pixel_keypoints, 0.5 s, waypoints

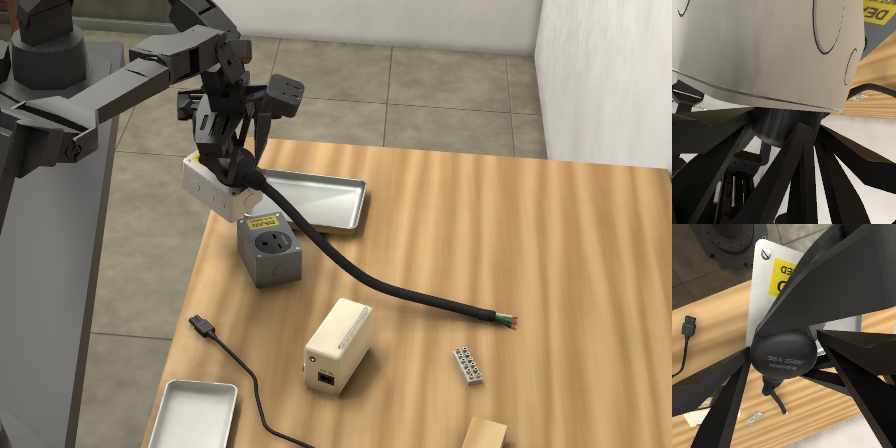R -142 -87 1563, 11 70 71, 15 -72 68, 62. L -140 -90 1565, 12 88 -45, 98 -3 20, 54. Camera 1035, 4 -80 -59

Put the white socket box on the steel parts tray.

R383303477404424488406356483 L392297500422402499377404501
